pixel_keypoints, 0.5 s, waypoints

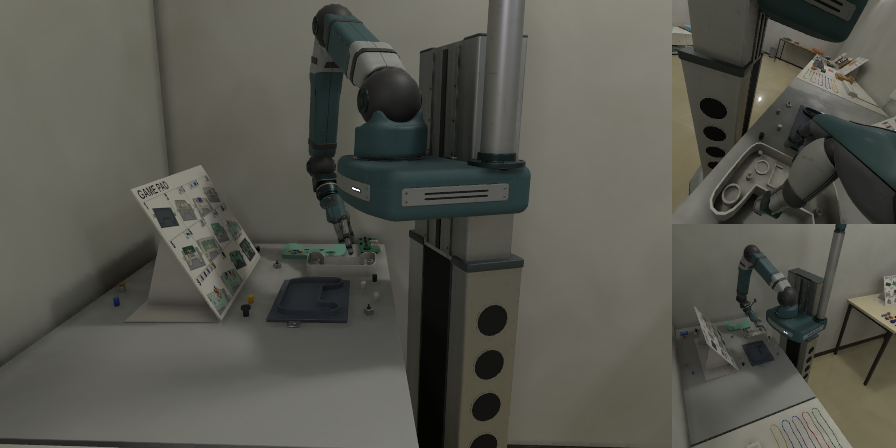R 39 53 1209, 37 91 18, -9 23 -97, 55, tips 15 -1 124, 15 94 125, 6 44 74. Base. Camera 1178, -1 -97 -23

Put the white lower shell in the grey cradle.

R497465500515522503513536497t500500500i500500500m500500501 B518500512
